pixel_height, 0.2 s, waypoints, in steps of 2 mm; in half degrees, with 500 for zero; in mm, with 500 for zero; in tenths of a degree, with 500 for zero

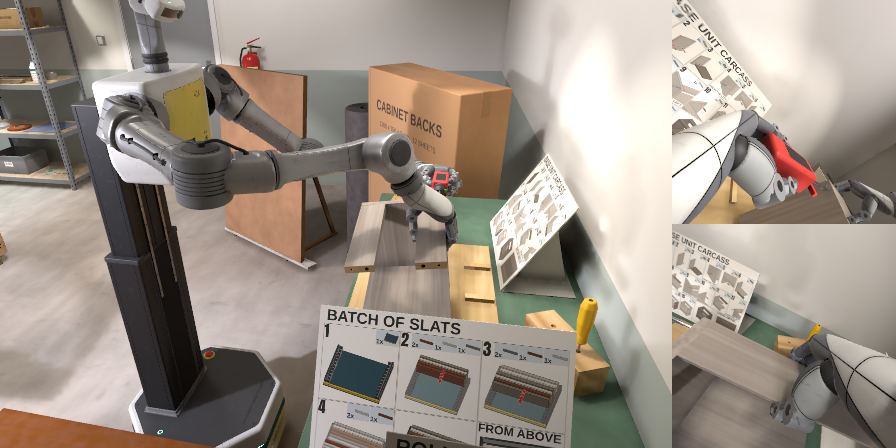R 184 503 909, -7 97 23, 97 13 -22, 30, tips 15 26 133, 25 77 133, 6 68 132, -12 75 130. L 269 502 1216, -21 -6 -98, -98 0 21, 35, tips 15 -27 133, 27 -78 136, 7 -78 136, -12 -67 131. Base. Camera 1509, -1 45 89, 100 3 0

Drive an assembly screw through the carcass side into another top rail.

R428235505500500498485t507551475i497471491m500496499r500494499 L438183504500500500485t507451475i495534487m499520492r500501499 B500500500
